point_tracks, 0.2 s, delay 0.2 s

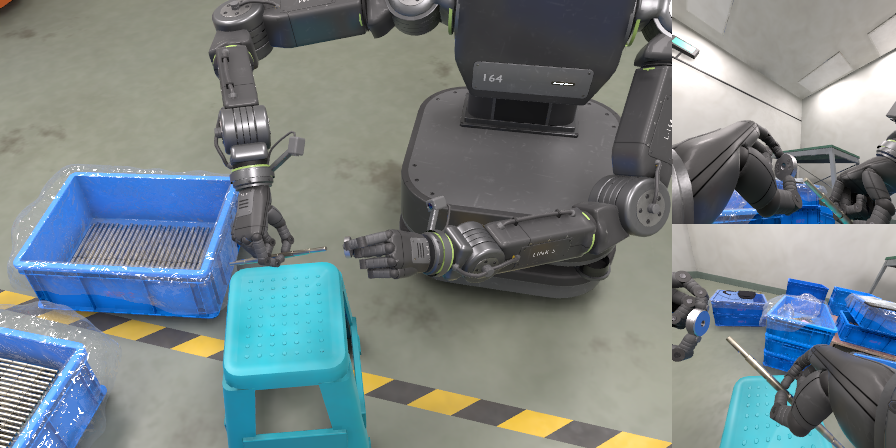R -76 53 949, 50 76 42, -41 64 -65, 0, tips 15 30 90, 16 46 91, 5 37 52, -8 36 47, -18 35 42. L 11 34 871, -98 11 17, 18 14 97, 14, tips 14 -20 91, 14 -57 91, 5 -38 53, -9 -36 47, -18 -35 43. Camera 1061, -5 -73 -68
0: (237.8, 196.4, 0.898)
1: (286.7, 254.3, 0.955)
2: (280.4, 263.4, 0.942)
3: (0.015, 0.030, 0.090)
4: (0.016, 0.046, 0.091)
5: (0.005, 0.037, 0.052)
6: (-0.008, 0.036, 0.047)
7: (-0.018, 0.035, 0.042)
10: (431.2, 239.0, 0.851)
11: (344.8, 249.4, 0.888)
12: (340.5, 246.9, 0.854)
13: (0.014, -0.020, 0.091)
14: (0.014, -0.057, 0.091)
15: (0.005, -0.038, 0.053)
16: (-0.009, -0.036, 0.047)
17: (-0.018, -0.035, 0.043)

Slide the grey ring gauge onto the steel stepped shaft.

0: (237.6, 196.5, 0.898)
1: (286.4, 254.4, 0.956)
2: (280.2, 263.4, 0.943)
3: (0.017, 0.041, 0.085)
4: (0.019, 0.034, 0.082)
7: (-0.018, 0.035, 0.043)
10: (422.3, 235.2, 0.847)
11: (336.9, 248.4, 0.883)
12: (333.3, 247.0, 0.864)
13: (0.014, -0.032, 0.086)
14: (0.016, -0.045, 0.086)
16: (-0.009, -0.036, 0.046)
